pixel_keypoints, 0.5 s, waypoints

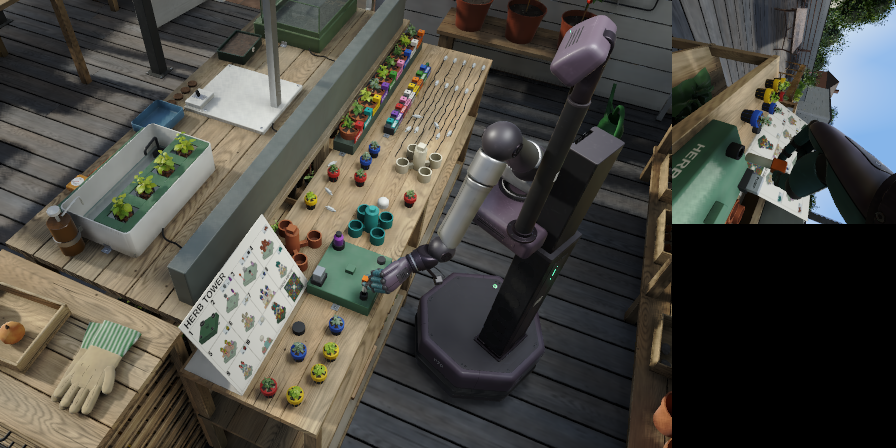R 94 168 1604, -80 5 59, -41 67 -62, 6, tips 15 31 124, 16 58 126, 6 45 63, -10 43 56, -22 42 50. Base. Camera 1461, 3 -66 -75

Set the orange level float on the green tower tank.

R566586500531582498530587501t502515495i502485495m500500500r500500500l500500500
